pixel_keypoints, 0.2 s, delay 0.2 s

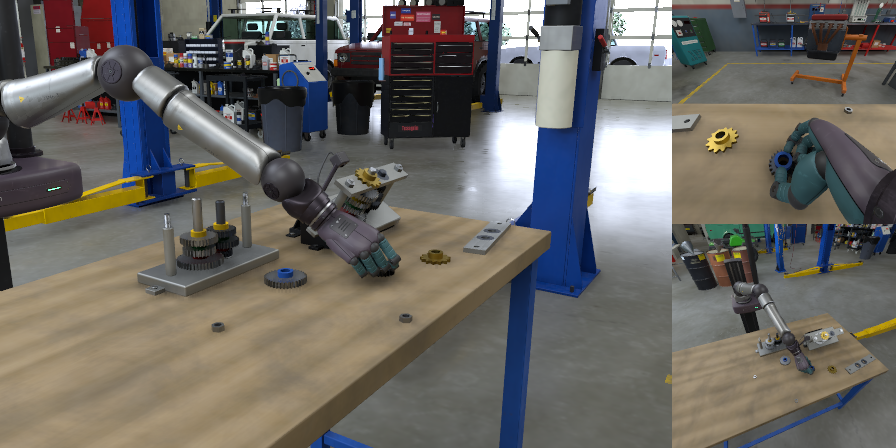R 84 78 1165, 46 68 57, 63 20 -75, 12, tips 17 27 106, 18 64 108, 7 44 72, -10 40 64, -21 39 58. Base. Camera 1256, 0 -96 -27

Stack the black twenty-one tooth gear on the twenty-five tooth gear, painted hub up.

R512487495539554491547559499t501519492i503482490m500500495r500500496l501501497 B500500500
